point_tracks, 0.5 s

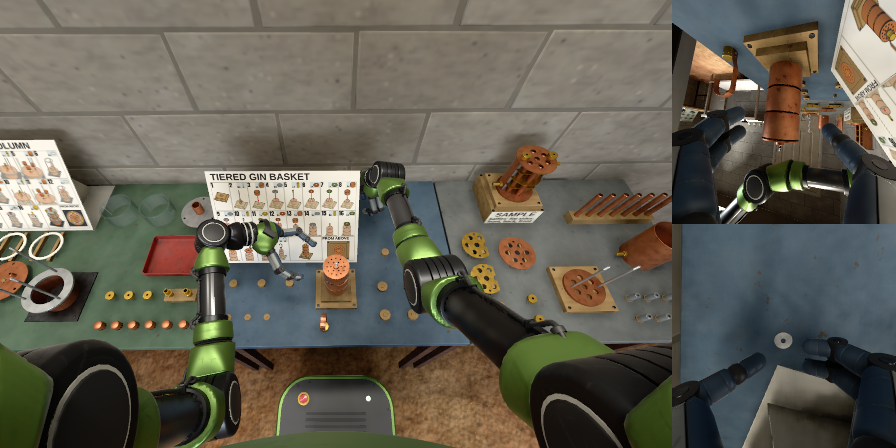R 107 -66 1037, 0 53 85, 44 76 -47, 35, tips 0 -26 130, 12 26 131, -12 25 131. L -85 93 809, 81 51 28, 33 -80 50, 85, tips 0 52 146, 12 -50 147, -12 -50 147. Base. Head 0 58. Camera 887, 0 -53 -85
0: (369.6, 181.1, 0.936)
1: (362.4, 198.0, 1.050)
2: (370.2, 209.7, 1.025)
3: (0.000, -0.026, 0.130)
4: (0.012, 0.026, 0.131)
5: (-0.012, 0.025, 0.131)
10: (263.4, 235.3, 0.776)
11: (310.3, 241.6, 0.835)
12: (295.2, 275.3, 0.783)
13: (0.000, 0.052, 0.146)
14: (0.012, -0.050, 0.147)
15: (-0.012, -0.050, 0.147)
base: (0.000, 0.000, 0.000)
head: (-0.001, 1.013)

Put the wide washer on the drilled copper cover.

0: (368.8, 183.2, 0.944)
1: (361.8, 199.9, 1.059)
2: (369.4, 211.5, 1.033)
10: (263.4, 235.3, 0.776)
11: (310.4, 241.6, 0.835)
12: (295.2, 275.4, 0.783)
15: (-0.012, -0.051, 0.147)
